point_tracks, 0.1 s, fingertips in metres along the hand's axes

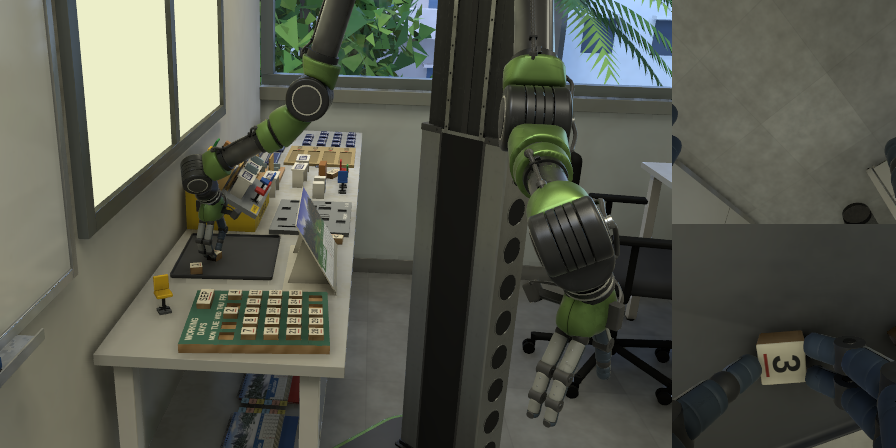R -323 68 1859, -3 94 33, -37 30 -88, 26, tips 0 -23 145, 12 20 147, -12 20 147. L 304 210 896, -3 94 33, 74 -20 64, 126, tips 0 75 145, 12 -74 147, -12 -74 147. Base. Camera 720, 3 -94 -33
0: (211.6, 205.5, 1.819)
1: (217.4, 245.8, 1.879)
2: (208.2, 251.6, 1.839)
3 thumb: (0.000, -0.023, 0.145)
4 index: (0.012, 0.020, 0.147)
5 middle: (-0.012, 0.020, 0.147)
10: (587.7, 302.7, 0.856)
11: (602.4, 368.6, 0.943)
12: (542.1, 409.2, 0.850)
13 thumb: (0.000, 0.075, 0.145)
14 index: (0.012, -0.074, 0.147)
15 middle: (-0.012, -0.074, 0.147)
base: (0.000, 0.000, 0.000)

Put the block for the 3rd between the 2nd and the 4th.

0: (211.3, 198.3, 1.812)
1: (215.6, 240.0, 1.866)
2: (209.5, 243.7, 1.839)
3 thumb: (0.000, -0.011, 0.142)
4 index: (0.012, 0.012, 0.144)
5 middle: (-0.012, 0.013, 0.144)
10: (587.6, 302.5, 0.856)
11: (602.4, 368.4, 0.943)
12: (542.0, 409.1, 0.850)
